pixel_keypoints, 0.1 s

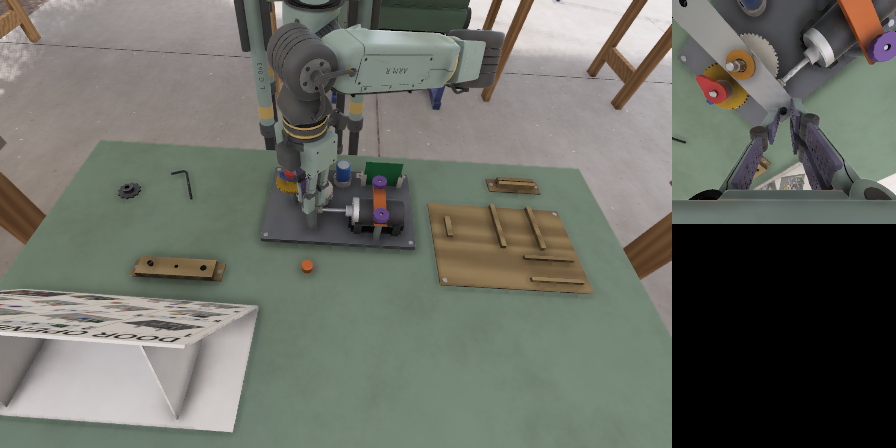R -49 -50 609, -3 60 80, 72 57 -39, 16. Base. Camera 1411, 4 -60 -80

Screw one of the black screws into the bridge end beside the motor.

R471379496464454488481460505 B500500500
